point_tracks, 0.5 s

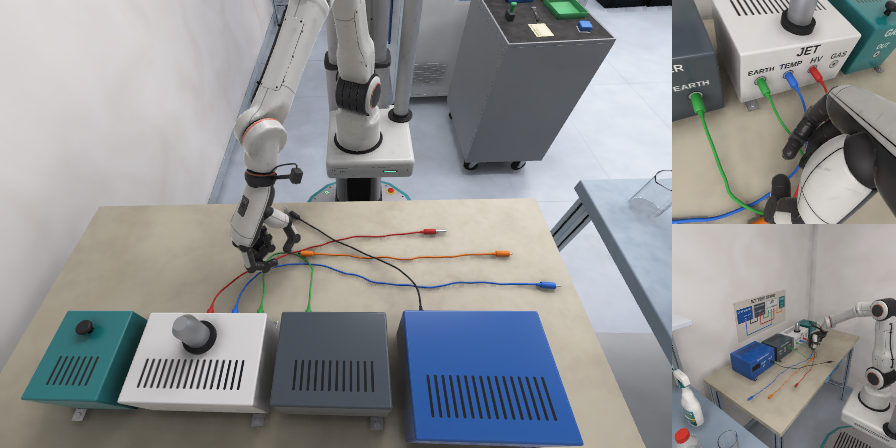R -127 81 756, 41 62 67, -71 67 -19, 9, tips 24 45 155, 25 90 157, 9 62 105, -14 57 94, -30 55 84. Base. Camera 1564, -6 -58 -81
0: (252.8, 226.1, 0.675)
1: (286.5, 252.6, 0.759)
2: (277.3, 261.2, 0.753)
3: (0.024, 0.045, 0.155)
4: (0.025, 0.090, 0.157)
5: (0.009, 0.062, 0.105)
6: (-0.014, 0.057, 0.094)
7: (-0.030, 0.055, 0.084)
base: (0.000, 0.000, 0.000)

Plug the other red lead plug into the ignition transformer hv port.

0: (297.1, 218.8, 0.685)
1: (325.0, 241.0, 0.777)
2: (319.8, 251.2, 0.766)
3: (0.023, 0.046, 0.154)
4: (0.025, 0.089, 0.156)
6: (-0.014, 0.057, 0.093)
